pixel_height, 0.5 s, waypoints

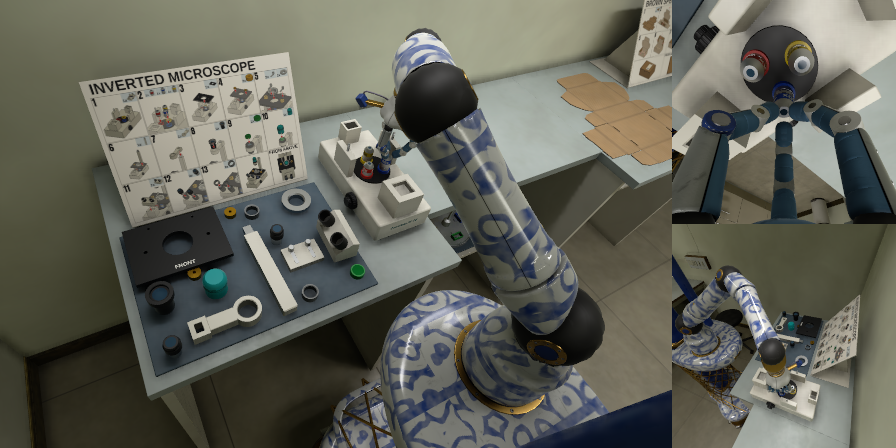R 212 621 721, 0 100 0, 68 0 73, 12, tips 0 -14 146, 12 7 146, -12 7 146. Base. Camera 754, 11 78 62, 99 -14 0

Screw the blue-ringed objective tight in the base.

R388150132500373500501t500500500i500499500m501500500 B500500500
